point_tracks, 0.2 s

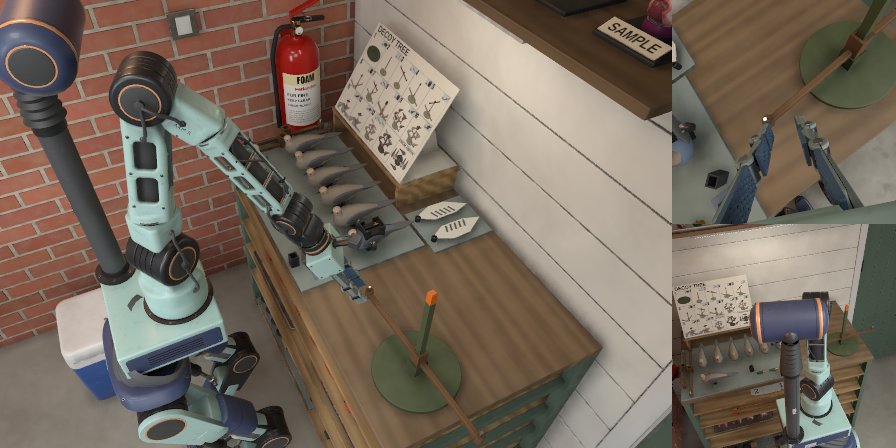R 50 146 1220, 48 59 65, 5 72 -69, 33. Base. Camera 1092, 0 -70 -72
0: (331.1, 258.4, 1.142)
1: (355.8, 277.9, 1.238)
2: (357.7, 296.7, 1.202)
base: (0.000, 0.000, 0.000)

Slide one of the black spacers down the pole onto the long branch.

0: (329.3, 252.0, 1.156)
1: (354.3, 272.4, 1.251)
2: (355.3, 290.9, 1.214)
